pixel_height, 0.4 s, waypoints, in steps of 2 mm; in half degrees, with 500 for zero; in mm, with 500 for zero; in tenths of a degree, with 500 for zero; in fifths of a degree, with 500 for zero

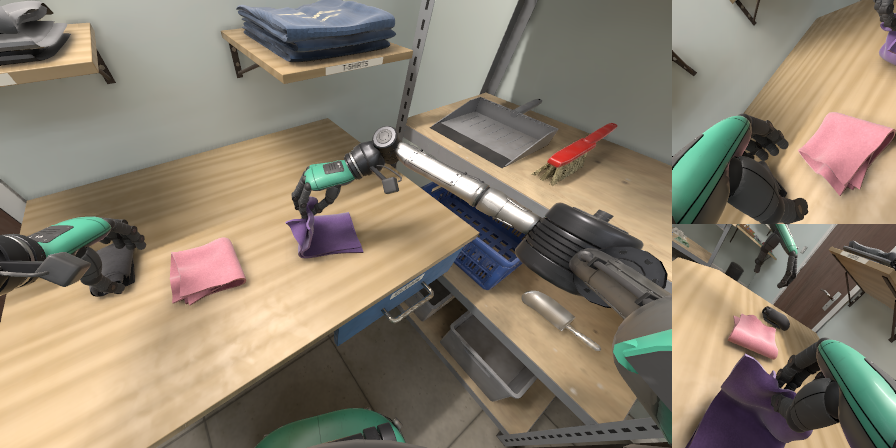R -52 414 413, -36 93 -7, -91 -37 -19, 3, tips 16 41 122, 23 57 125, 4 60 127, -13 52 122, -28 53 109. L -339 364 234, 0 99 15, 5 15 -99, 62, tips 15 -9 125, 21 -86 126, 4 -86 126, -13 -86 122, -28 -88 109. Base. Head -12 42. Camera 1318, 2 74 67, 100 -2 0

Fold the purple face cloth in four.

R324218437496499518497t503527486i497482492m501488494r501499500l500500500 L125263477500500500501t500499500i500500500m500500500r500500500l500500500 B500500500 E499500
